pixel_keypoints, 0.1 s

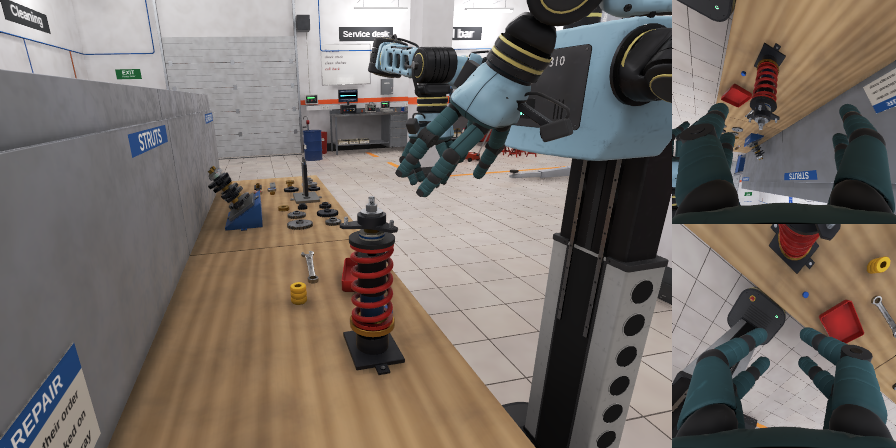R 195 -96 804, 3 95 31, -79 -17 59, 33, tips 18 -25 131, 19 24 131, -19 25 131, -19 -25 131. L 144 -72 499, -33 70 64, -73 24 -64, 112, tips 19 66 131, 19 -66 131, -19 -66 131, -19 66 131. Base. Camera 1264, -3 -95 -31

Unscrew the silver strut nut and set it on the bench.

R590309438597406434577402450i500500500m500500500r500500500 L663290500 B500500500
